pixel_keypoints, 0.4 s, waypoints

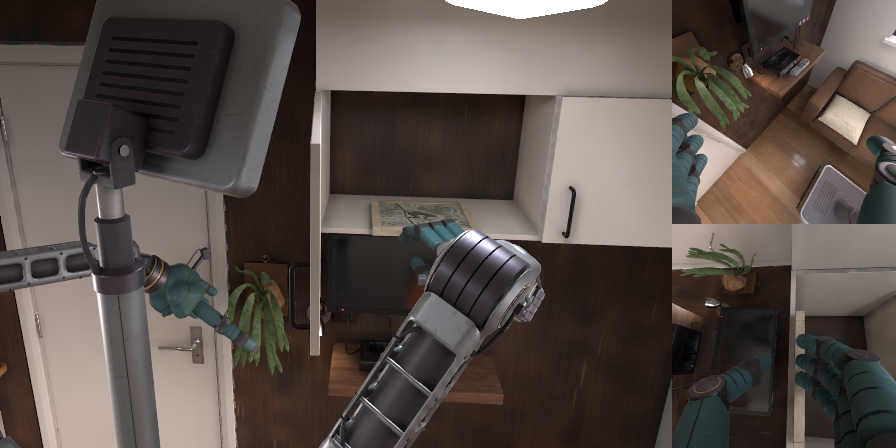R 206 66 1493, -45 -23 86, -2 -96 -27, 40, tips 0 -35 232, 37 33 235, 0 33 235, -37 32 234. L -275 253 1534, 59 55 59, 56 25 -79, 202, tips 0 147 212, 37 -144 216, 0 -144 217, -37 -144 216. Camera 2128, 1 -94 -34

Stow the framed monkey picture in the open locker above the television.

R608544537581543535581506534t500500500i500500500m500500500r500502501 L357614500411673500375624500t500500500i500500500m500499500r500500501
